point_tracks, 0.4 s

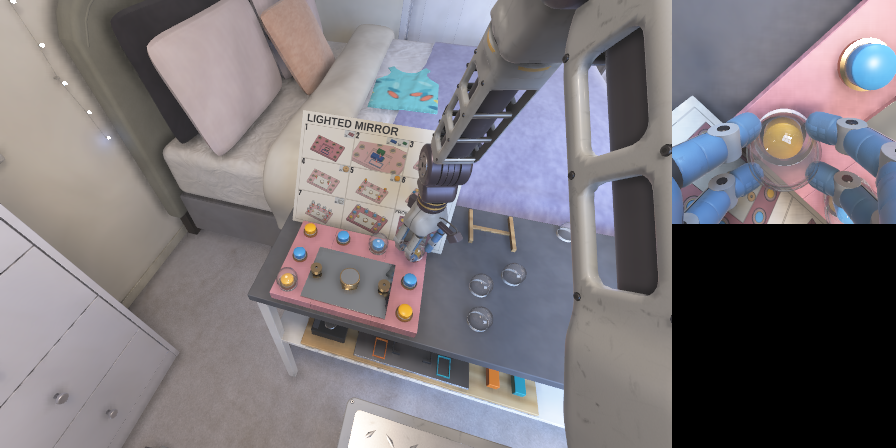R 194 55 741, 0 65 76, -84 42 -35, 27, tips 19 -22 146, 18 22 146, -18 22 146, -18 -22 146. Base. Camera 672, 0 -64 -76
0: (426.4, 212.6, 0.650)
1: (422.3, 241.6, 0.750)
2: (407.8, 250.2, 0.733)
3: (0.019, -0.022, 0.146)
4: (0.018, 0.022, 0.146)
5: (-0.018, 0.022, 0.146)
6: (-0.018, -0.022, 0.146)
base: (0.000, 0.000, 0.000)

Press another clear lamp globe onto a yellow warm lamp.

0: (425.5, 215.8, 0.658)
1: (419.2, 245.3, 0.755)
2: (409.5, 251.2, 0.744)
3: (0.018, -0.008, 0.141)
4: (0.018, 0.001, 0.138)
5: (-0.018, 0.002, 0.138)
6: (-0.018, 0.000, 0.137)
